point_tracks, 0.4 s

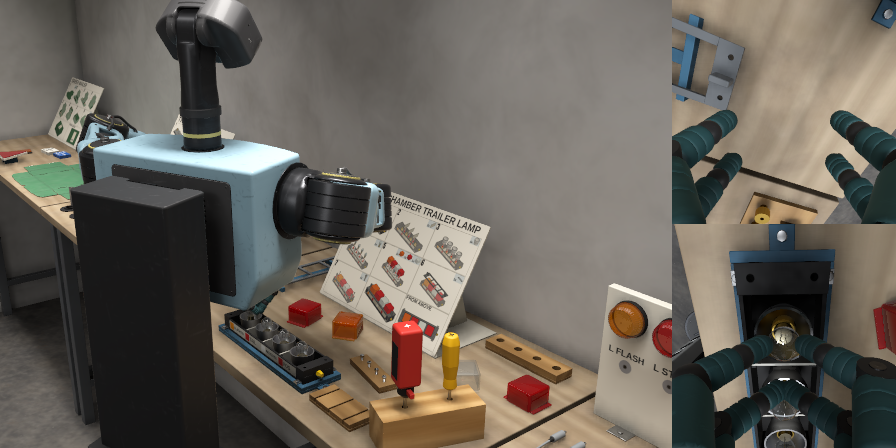R -180 183 1699, 1 94 33, 81 -20 55, 15, tips 19 -15 129, 19 16 130, -19 4 127, -19 -5 127. L -265 85 1902, 1 95 33, -53 28 -80, 66, tips 19 41 130, 19 -42 131, -19 -41 131, -19 41 131. Base. Camera 1666, -1 -94 -33
0: (250.9, 255.4, 1.660)
1: (246.4, 308.1, 1.690)
2: (260.1, 304.0, 1.709)
3: (0.019, -0.015, 0.129)
4: (0.019, 0.016, 0.130)
5: (-0.019, 0.004, 0.127)
6: (-0.019, -0.005, 0.127)
10: (225.2, 211.1, 1.863)
11: (216.3, 262.9, 1.868)
12: (238.7, 251.9, 1.937)
13: (0.019, 0.041, 0.130)
14: (0.019, -0.042, 0.131)
15: (-0.019, -0.041, 0.131)
16: (-0.019, 0.041, 0.131)
base: (0.000, 0.000, 0.000)

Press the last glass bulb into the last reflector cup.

0: (251.0, 261.3, 1.664)
1: (249.4, 312.8, 1.698)
2: (257.4, 310.4, 1.709)
3: (0.019, 0.017, 0.109)
4: (0.019, -0.031, 0.091)
5: (-0.019, -0.030, 0.095)
6: (-0.019, 0.030, 0.096)
10: (225.2, 211.1, 1.863)
11: (216.4, 262.9, 1.868)
12: (238.8, 251.8, 1.937)
14: (0.019, -0.043, 0.130)
15: (-0.019, -0.042, 0.131)
16: (-0.019, 0.042, 0.131)
